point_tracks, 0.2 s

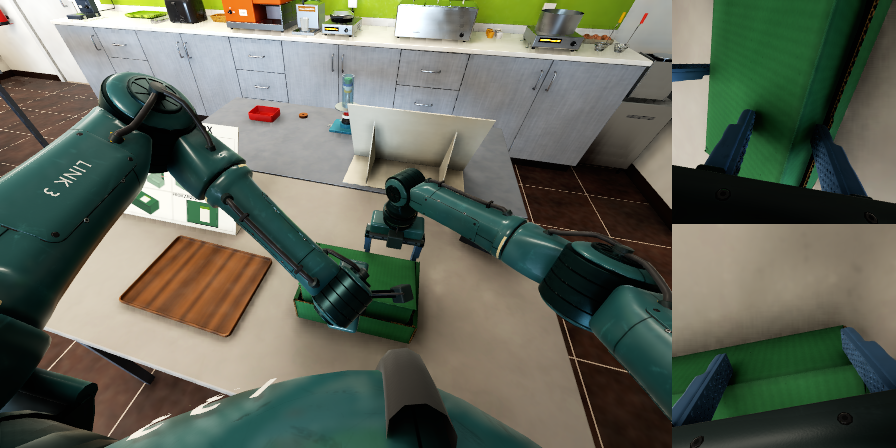R 132 75 675, 0 69 72, 97 16 -15, 100. L 34 139 555, 12 23 97, -20 96 -20, 52. Base. Head 12 45. Camera 602, 0 -71 -71
0: (397.0, 219.3, 0.588)
1: (364.7, 249.6, 0.684)
2: (414.0, 258.3, 0.666)
10: (347.0, 293.6, 0.439)
11: (348.5, 310.9, 0.548)
12: (355.4, 274.7, 0.562)
base: (0.000, 0.000, 0.000)
head: (0.211, 0.786)

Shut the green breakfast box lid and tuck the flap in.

0: (396.8, 219.4, 0.588)
1: (364.5, 249.9, 0.684)
2: (413.9, 258.4, 0.666)
10: (348.5, 286.5, 0.441)
11: (347.8, 312.4, 0.543)
12: (355.3, 274.7, 0.565)
head: (0.208, 0.784)
